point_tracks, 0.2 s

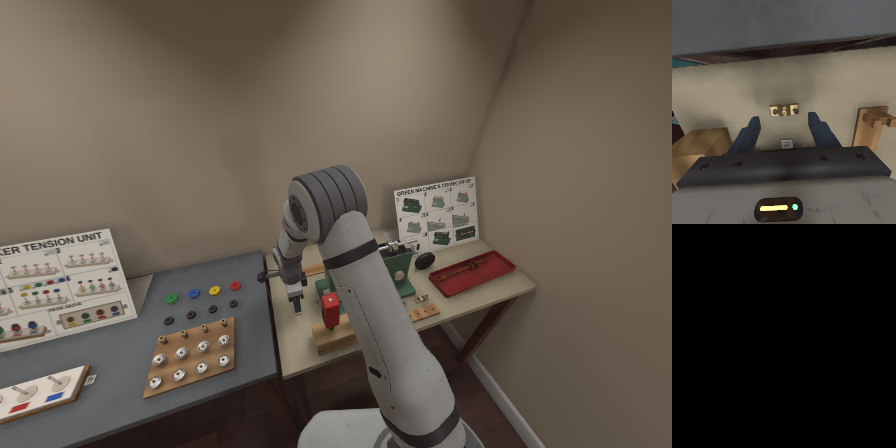R -139 261 819, 0 79 62, -32 -59 75, 66. Base. Camera 767, 0 -79 -62
0: (290.7, 276.1, 0.745)
1: (297.1, 309.5, 0.786)
2: (292.3, 288.8, 0.851)
base: (0.000, 0.000, 0.000)

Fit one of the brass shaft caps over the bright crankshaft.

0: (291.7, 281.6, 0.761)
1: (297.9, 314.0, 0.803)
2: (293.1, 293.4, 0.867)
